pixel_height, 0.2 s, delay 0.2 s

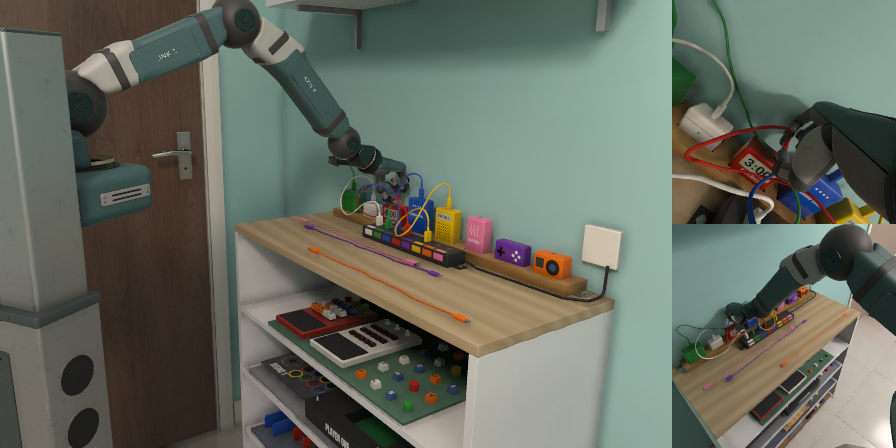R 158 289 1432, 28 94 20, 78 -35 53, 1, tips 15 35 106, 20 57 109, 7 45 62. Base. Camera 376, 0 24 97, 100 -1 0

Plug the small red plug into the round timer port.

R397200083500500500499t503512493i502487492m500500499 B500500500
